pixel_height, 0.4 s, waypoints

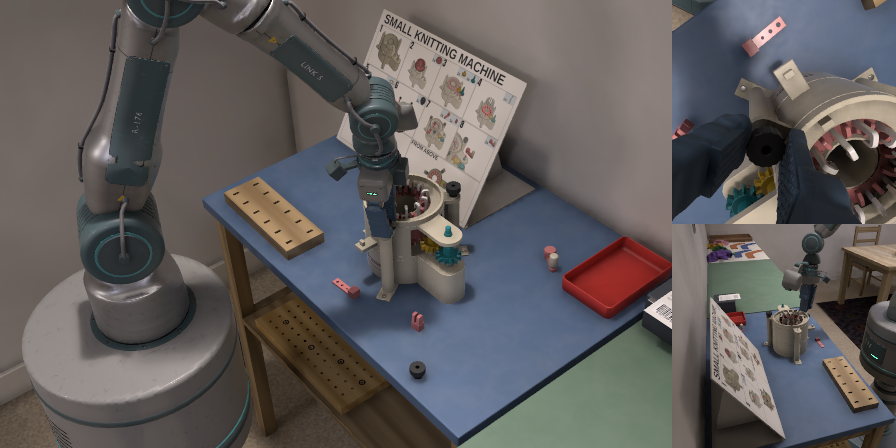R 7 997 1231, 5 98 17, 24 -18 95, 24. Base. Camera 1160, -5 63 77, 100 8 0

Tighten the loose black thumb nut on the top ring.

R390217163500596499490 B500500500
